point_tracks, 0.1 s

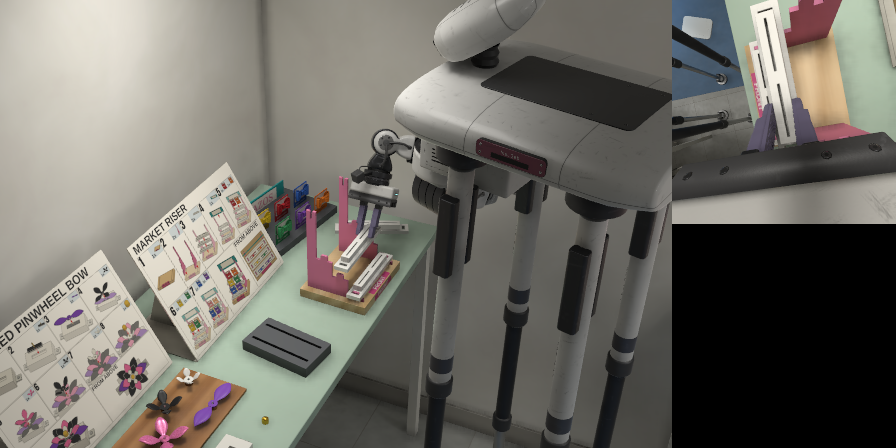R 72 19 2191, -21 97 10, -90 -23 37, 21. Base. Camera 2113, 0 -84 -54
0: (375.0, 182.9, 2.178)
1: (372.2, 232.7, 2.183)
2: (356.9, 228.7, 2.198)
base: (0.000, 0.000, 0.000)

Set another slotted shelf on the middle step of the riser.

0: (374.1, 183.6, 2.182)
1: (367.4, 232.2, 2.190)
2: (360.0, 230.3, 2.198)
